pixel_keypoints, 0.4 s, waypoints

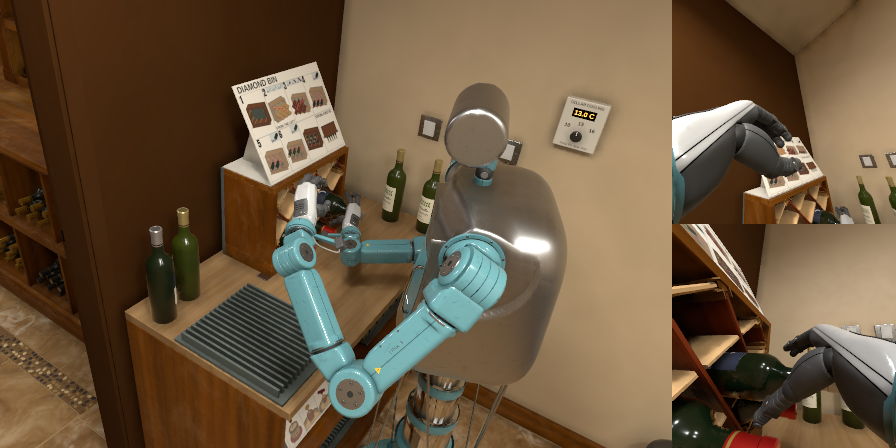R 17 -51 1757, -36 -21 91, 53 -85 2, 96, tips 15 -11 123, 21 104 125, 4 105 125. L -28 -69 1207, 36 -18 92, 27 96 8, 29, tips 15 -25 125, 21 -69 126, 4 -69 125. Base. Camera 1053, 10 -85 -52

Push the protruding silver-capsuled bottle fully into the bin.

R543506491519520492530471486t500500501i500501500m500500500 L466465500491471500484437500t500500500i500500500m500500500 B500500500
